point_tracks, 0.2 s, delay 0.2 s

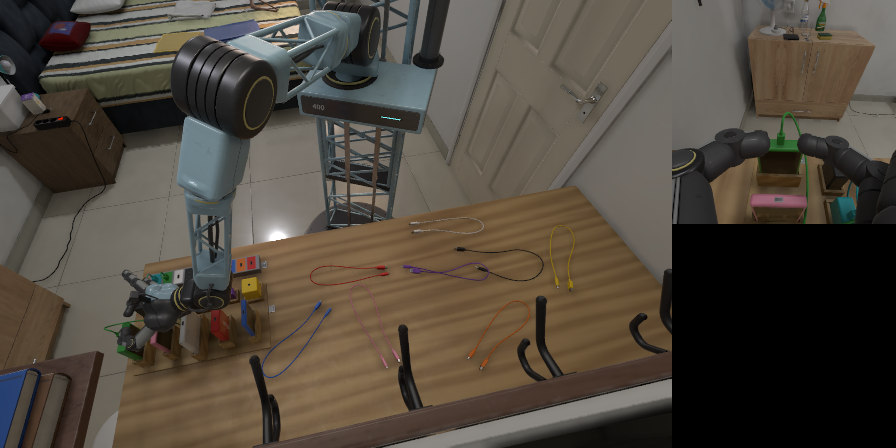R -536 251 815, -90 37 22, -18 -80 58, 26, tips 0 -26 158, 30 124 158, 0 24 160, -30 124 157. Camera 1016, -4 -58 -81
0: (160.8, 307.0, 0.788)
1: (122.2, 330.8, 0.801)
2: (125.7, 313.1, 0.828)
3: (0.000, -0.026, 0.158)
4: (0.030, 0.124, 0.158)
5: (0.000, 0.024, 0.160)
6: (-0.030, 0.124, 0.157)

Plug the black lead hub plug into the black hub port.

0: (160.7, 307.2, 0.788)
1: (116.9, 356.7, 0.766)
2: (130.1, 291.0, 0.864)
3: (0.000, -0.088, 0.177)
4: (0.030, 0.125, 0.157)
5: (0.000, 0.089, 0.178)
